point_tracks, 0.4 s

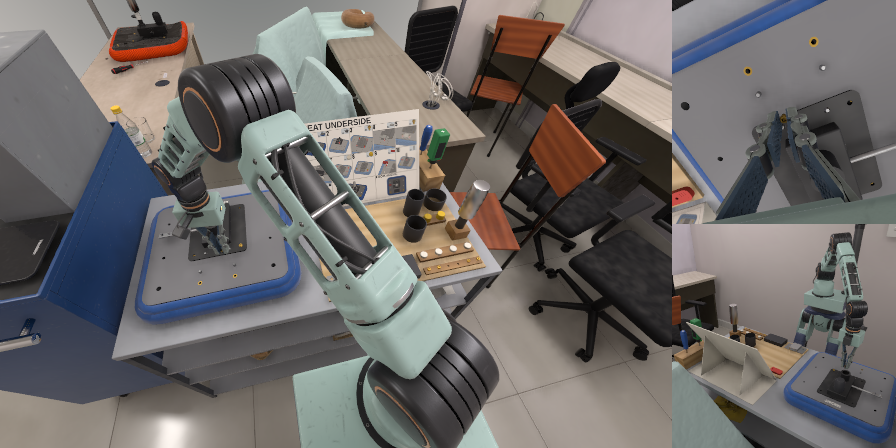R -323 64 787, 0 64 77, -99 9 -7, 9. Base. Camera 773, 0 -62 -78
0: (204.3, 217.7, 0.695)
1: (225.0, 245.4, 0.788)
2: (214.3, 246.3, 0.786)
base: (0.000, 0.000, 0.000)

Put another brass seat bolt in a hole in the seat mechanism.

0: (171.4, 218.2, 0.697)
1: (194.1, 245.3, 0.791)
2: (186.6, 246.6, 0.789)
